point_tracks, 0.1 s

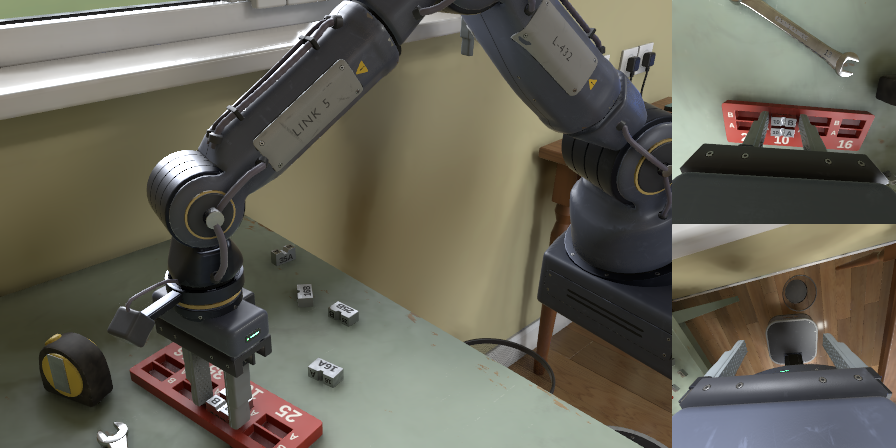R 272 -311 1111, 1 90 45, 84 -25 48, 110. L -115 177 641, 1 89 45, -79 -27 56, 43. Camera 474, -1 -89 -45
0: (499.7, -31.4, 1.057)
1: (464.4, 47.4, 1.080)
2: (518.9, 38.8, 1.142)
10: (207.7, 299.5, 0.587)
11: (198.6, 387.6, 0.658)
12: (242.3, 414.4, 0.623)

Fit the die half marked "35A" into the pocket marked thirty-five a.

0: (499.9, -31.4, 1.057)
1: (464.5, 47.3, 1.080)
2: (519.0, 38.9, 1.142)
10: (207.0, 296.4, 0.586)
11: (198.2, 385.0, 0.657)
12: (241.9, 411.6, 0.622)
